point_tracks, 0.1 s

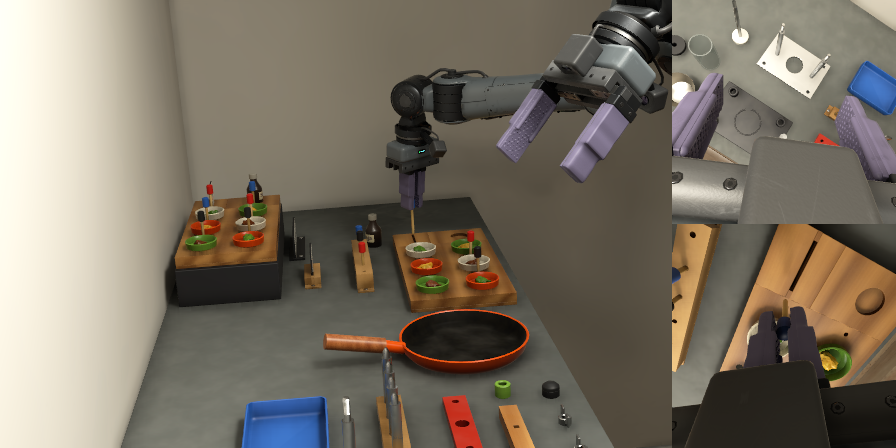R 146 -44 1964, 1 92 38, 79 -24 57, 12. L 205 -68 1002, -58 81 -7, -44 -24 86, 94. Base. Camera 673, -7 -95 -30
0: (411.9, 140.8, 1.918)
1: (404.4, 202.1, 1.955)
2: (416.7, 198.3, 1.973)
10: (610.8, 56.8, 1.011)
11: (508.3, 144.1, 1.051)
12: (580.2, 165.0, 0.953)
base: (0.000, 0.000, 0.000)

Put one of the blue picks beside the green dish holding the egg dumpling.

0: (437.7, 141.2, 1.913)
1: (430.4, 202.6, 1.949)
2: (441.2, 199.0, 1.966)
10: (610.8, 56.8, 1.011)
11: (508.4, 144.1, 1.051)
12: (580.2, 165.0, 0.953)
